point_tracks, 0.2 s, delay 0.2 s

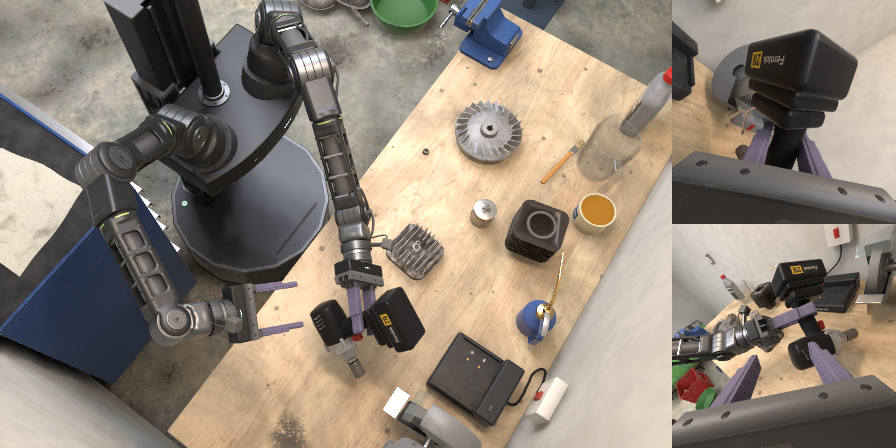R -90 169 1326, 83 -7 55, 16 98 -11, 72. L 63 223 1361, 9 93 -36, -68 -21 -70, 34. Camera 1525, 1 -37 -93
0: (239.4, 312.6, 1.260)
1: (288.7, 282.2, 1.331)
2: (295.3, 326.2, 1.321)
10: (358.2, 273.9, 1.404)
11: (355.9, 326.4, 1.342)
12: (372.4, 328.6, 1.380)

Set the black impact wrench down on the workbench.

0: (236.0, 312.9, 1.256)
1: (285.5, 282.2, 1.327)
2: (292.2, 326.4, 1.317)
10: (356.9, 275.1, 1.398)
11: (363.1, 328.3, 1.346)
12: (366.1, 329.7, 1.363)
